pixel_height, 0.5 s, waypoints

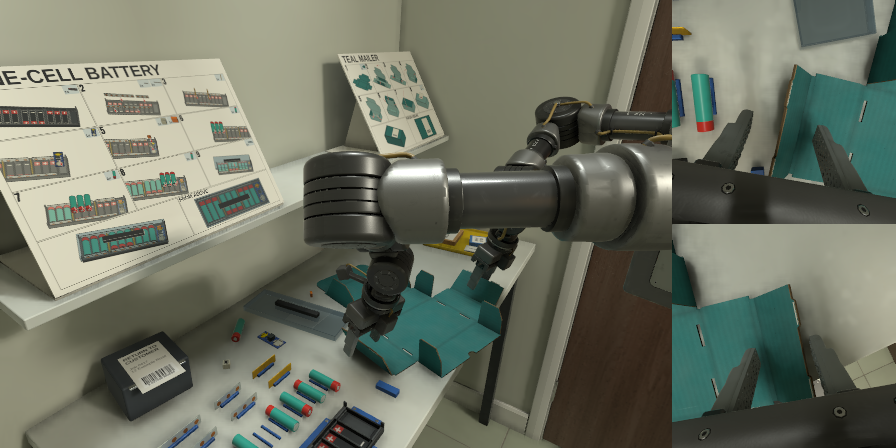R 369 562 949, -19 95 24, 78 0 63, 50. L 55 555 694, -20 95 23, 78 0 63, 61. Base. Camera 613, 0 39 92, 100 0 0

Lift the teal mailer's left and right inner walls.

R474281052500500500480 L371339050501500501439 B500500500
